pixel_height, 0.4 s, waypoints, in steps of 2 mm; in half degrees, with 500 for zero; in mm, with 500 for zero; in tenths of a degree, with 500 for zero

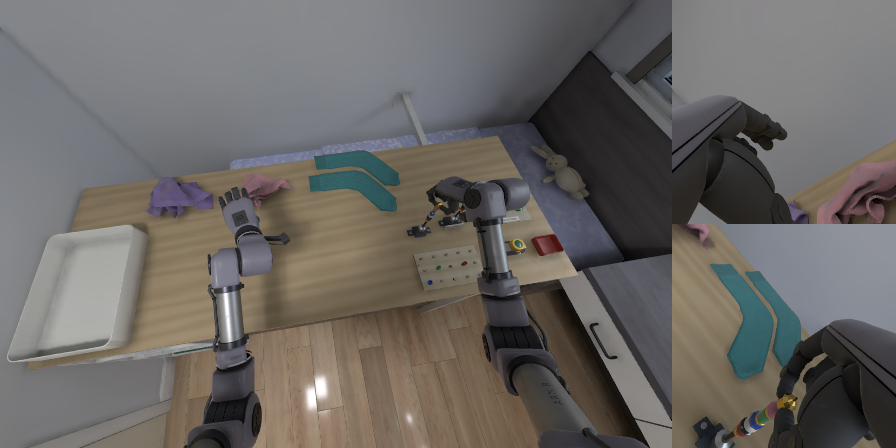R 314 677 382, 0 100 -1, -51 0 86, 1, tips 15 34 108, 22 56 109, 5 45 63, -12 43 56, -28 41 50. L -262 655 356, -30 82 49, 31 57 -76, 96, tips 15 12 123, 26 -105 124, 5 -106 125, -16 -106 122, -40 -102 103. Base. Camera 1673, 0 90 43, 100 0 0

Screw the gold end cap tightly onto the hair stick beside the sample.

R437206497500600500499t502510495i499489494m500500500r500499501l500500500 L247209509499500499500 B500500500
